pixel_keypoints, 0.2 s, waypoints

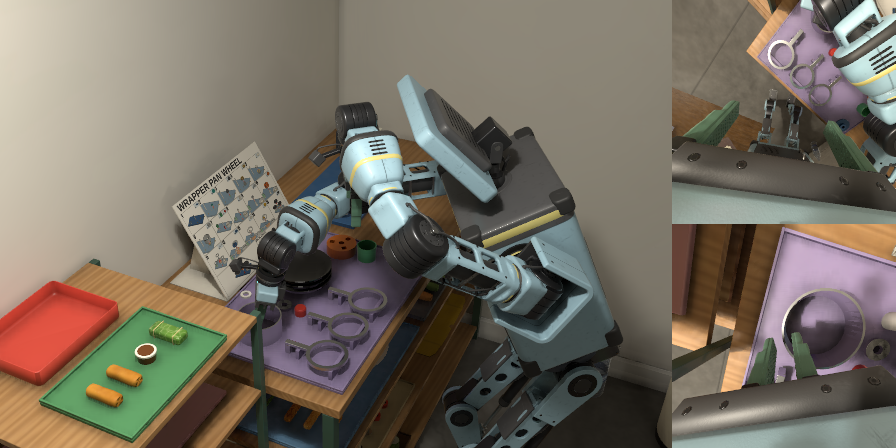R -192 231 2003, -26 82 51, -6 -54 84, 22. L 39 -38 1785, -1 84 54, -7 -54 84, 110. Base. Camera 2193, 0 -84 -54

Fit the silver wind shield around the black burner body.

R432583500422649500422633500 L518401500 B500500500
